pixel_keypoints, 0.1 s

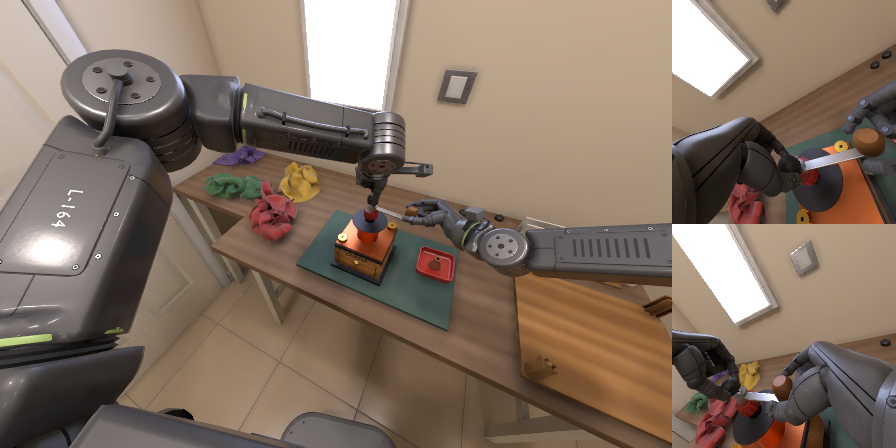R 169 -26 518, -85 -1 52, 41 -64 65, 18, tips 13 18 104, 13 61 105, 5 36 62, -8 34 56, -18 33 50. L 89 -62 528, 0 71 70, -7 70 -71, 12, tips 13 -22 105, 13 -55 105, 6 -38 53, -8 -36 47, -18 -35 43. Base. Camera 575, 0 -71 -70

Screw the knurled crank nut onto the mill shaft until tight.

R631480500570490496573473504t500500500i500500500m501500500r499500500l500500500 L544389505537464512536456496t501488497i502511497m500500500r500500500l500500500 B500500500
